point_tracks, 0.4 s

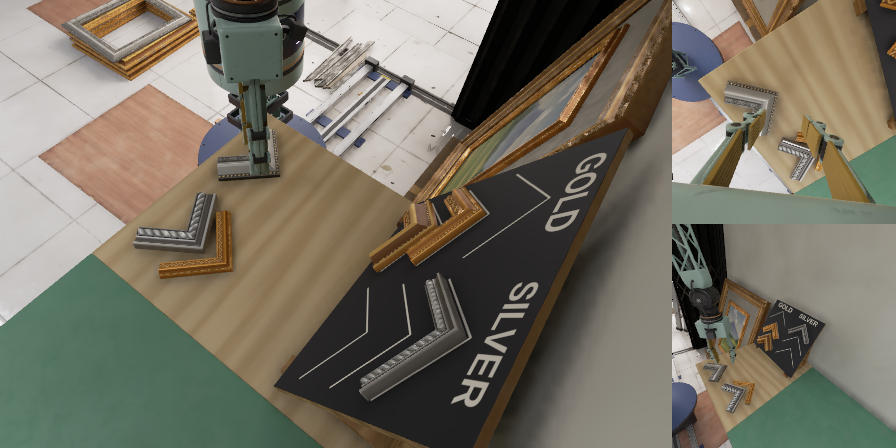R -142 -136 759, -8 64 76, 26 75 -61, 72. Base. Camera 687, 8 -53 -85
0: (250.1, 85.7, 0.668)
1: (250.9, 129.7, 0.787)
2: (258.7, 163.3, 0.731)
base: (0.000, 0.000, 0.000)

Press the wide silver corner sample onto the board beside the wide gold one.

0: (227.4, 88.4, 0.687)
1: (234.8, 122.5, 0.812)
2: (236.9, 159.9, 0.764)
